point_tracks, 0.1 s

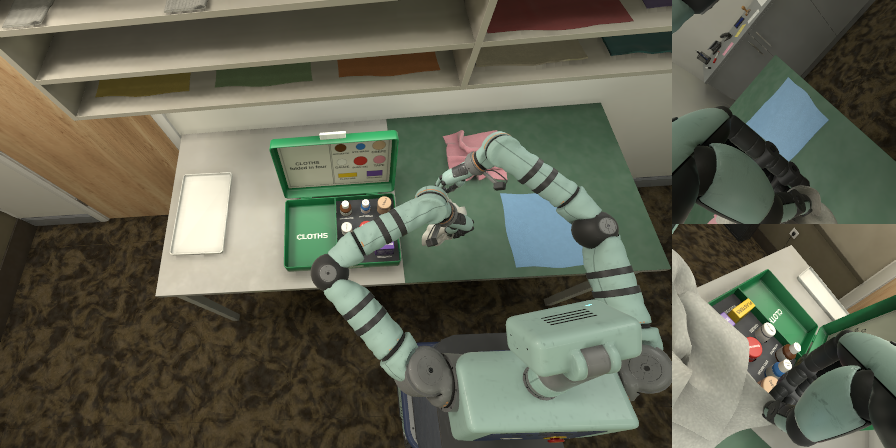R 329 -98 1049, 8 39 92, -100 7 5, 0, tips 14 38 102, 16 50 104, 5 46 104. L 334 30 993, 7 39 92, -100 6 5, 0, tips 11 -26 104, 18 -37 104, 2 -39 106. Base. Camera 1209, -7 -39 -92
0: (455.9, 167.9, 0.939)
1: (449.8, 189.4, 1.048)
2: (442.9, 189.9, 1.049)
3: (0.014, 0.038, 0.102)
4: (0.016, 0.050, 0.104)
5: (0.005, 0.046, 0.104)
10: (465.9, 216.0, 0.883)
11: (450.9, 233.8, 0.994)
12: (458.2, 233.4, 0.993)
13: (0.011, -0.026, 0.104)
14: (0.018, -0.037, 0.104)
15: (0.002, -0.039, 0.106)
base: (0.000, 0.000, 0.000)

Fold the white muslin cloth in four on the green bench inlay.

0: (456.2, 167.3, 0.939)
1: (450.0, 188.9, 1.049)
2: (443.1, 189.4, 1.050)
3: (0.016, 0.058, 0.091)
4: (0.017, 0.037, 0.098)
5: (0.004, 0.038, 0.100)
10: (466.1, 216.6, 0.883)
11: (451.0, 234.5, 0.993)
12: (458.5, 234.1, 0.992)
13: (0.016, -0.056, 0.091)
14: (0.015, -0.020, 0.094)
15: (0.005, -0.028, 0.099)
